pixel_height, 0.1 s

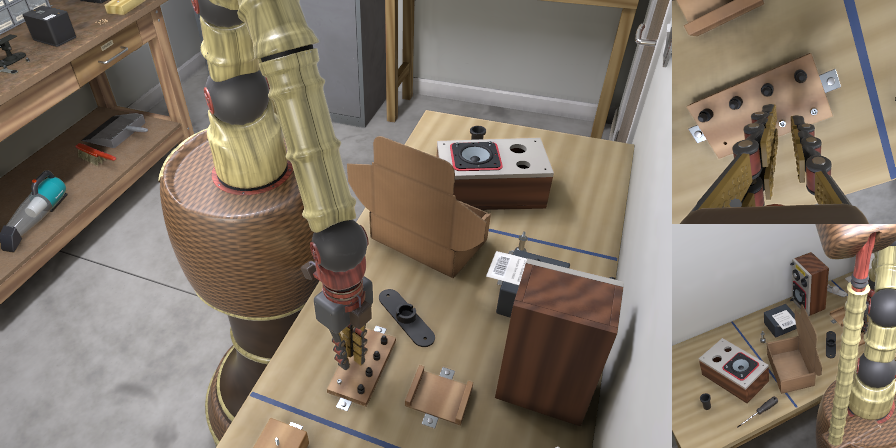R -35 879 638, 0 100 1, -70 0 -72, 14. Base. Camera 935, -5 66 75, 100 7 0

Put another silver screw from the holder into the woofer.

R348355053 B500500500
